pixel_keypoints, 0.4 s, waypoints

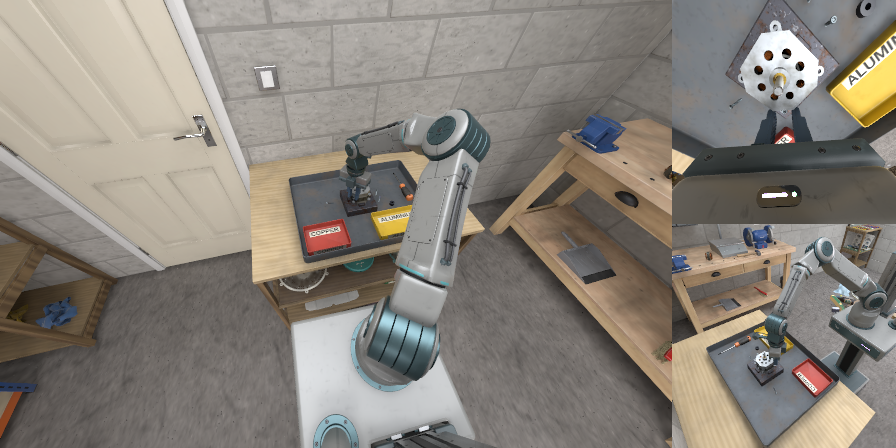R 71 -117 913, -1 62 79, 86 40 -31, 22. Base. Camera 756, 0 -61 -79

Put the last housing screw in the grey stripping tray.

R518421500514454496519458504 B500500500
